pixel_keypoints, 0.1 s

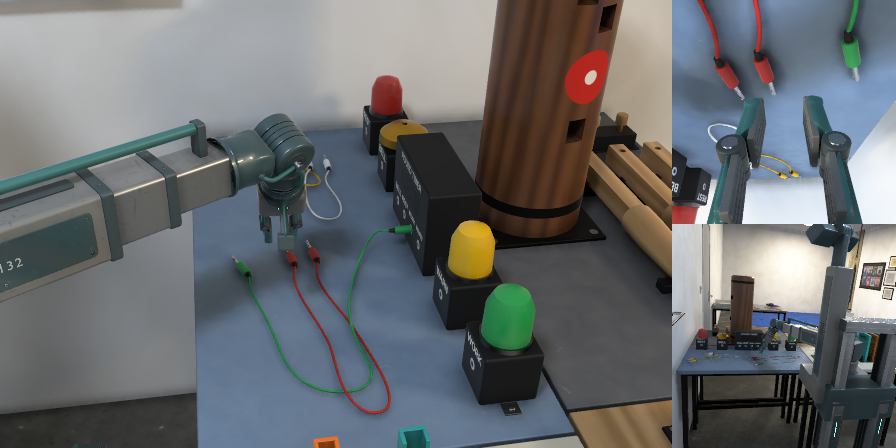R -92 12 1279, -7 53 84, -99 8 -14, 28. Base. Camera 792, 1 -84 -54

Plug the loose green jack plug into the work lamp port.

R435456496442515498415523491 B500500500
